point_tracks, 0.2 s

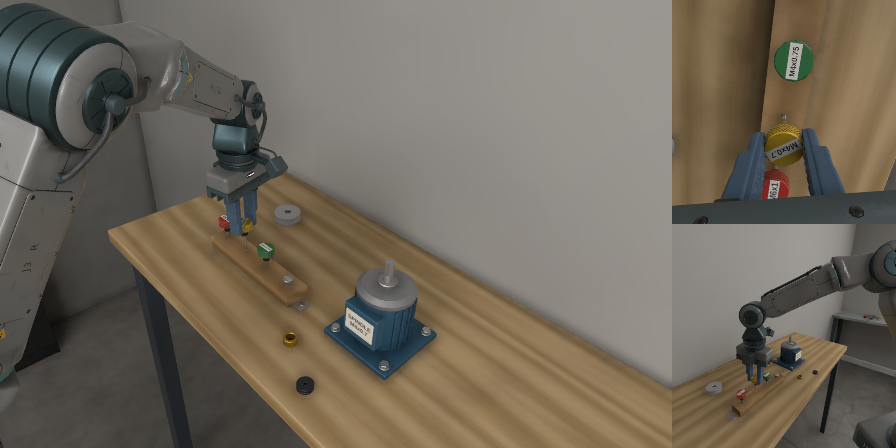R -165 -2 868, -4 82 57, -53 46 -71, 28. Base. Camera 1437, 5 -83 -55
0: (237.7, 162.1, 0.800)
1: (251.2, 216.0, 0.885)
2: (233.3, 228.3, 0.851)
base: (0.000, 0.000, 0.000)

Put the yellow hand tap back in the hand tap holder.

0: (237.6, 163.3, 0.800)
1: (245.1, 220.1, 0.877)
2: (239.4, 225.9, 0.861)
